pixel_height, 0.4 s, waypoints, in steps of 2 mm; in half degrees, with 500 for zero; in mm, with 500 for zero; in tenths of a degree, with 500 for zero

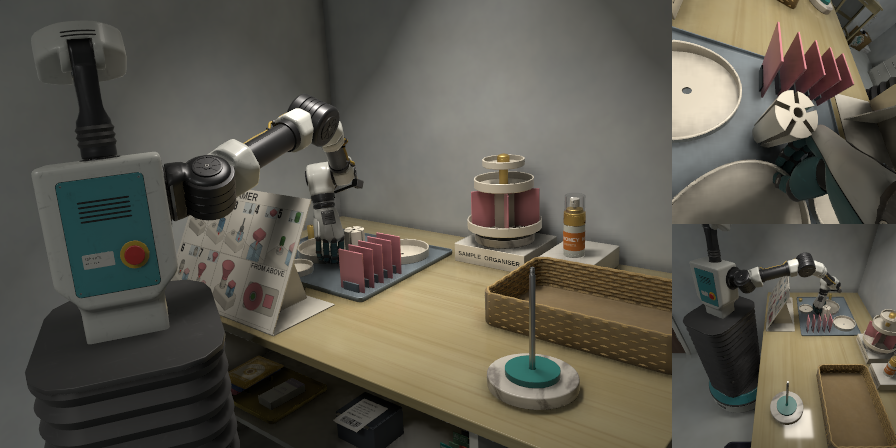R -52 576 1643, -6 96 29, 20 29 -94, 6, tips 15 37 124, 21 59 125, 4 57 125, -12 55 122, -28 57 110. Base. Camera 1399, -2 28 96, 100 9 0

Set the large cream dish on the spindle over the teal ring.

R334256412500500500494t500505500i500494500m500496500r500497499l500497500 B500500500
